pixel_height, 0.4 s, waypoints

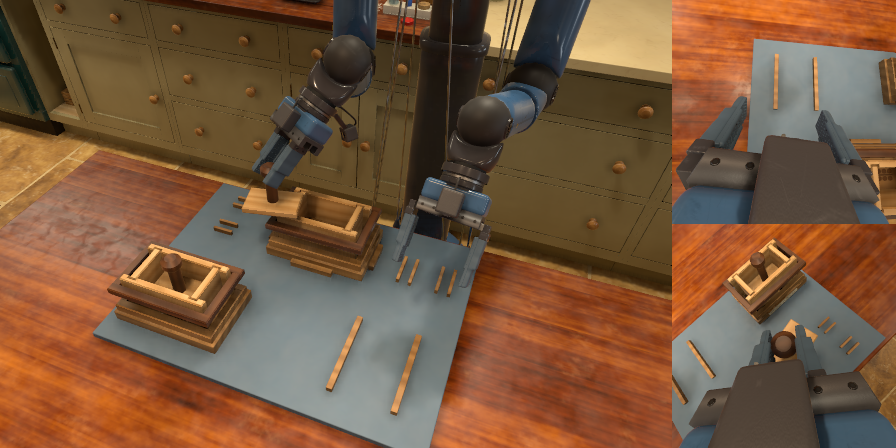R -114 527 683, -59 71 -39, -55 0 84, 30. L 141 570 514, -33 74 -59, -87 0 48, 94. Base. Camera 719, 0 69 73, 100 0 0

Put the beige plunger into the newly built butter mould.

R320174184500524500470 L431265149 B500500500
